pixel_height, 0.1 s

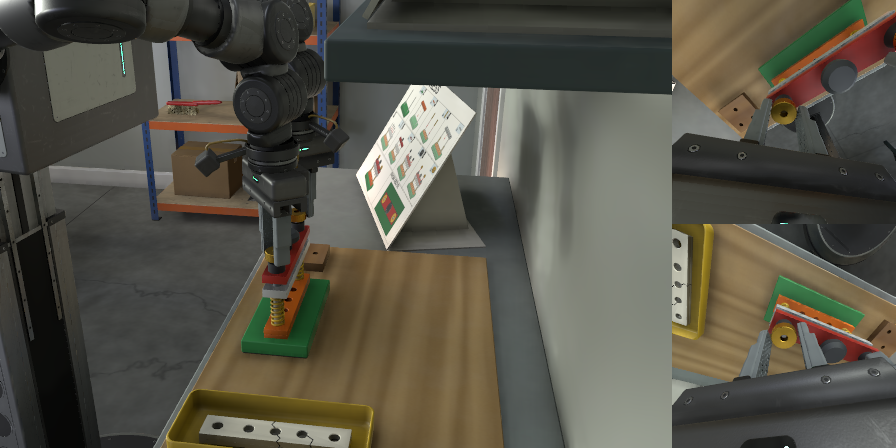R -80 423 877, 0 100 0, -46 0 89, 34. L -59 423 1016, 0 100 0, -82 0 -57, 31. Base. Camera 588, 0 40 92, 100 -1 0

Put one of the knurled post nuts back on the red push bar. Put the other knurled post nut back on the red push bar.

R275249165500444500510 L295211163500443500513 B500500500
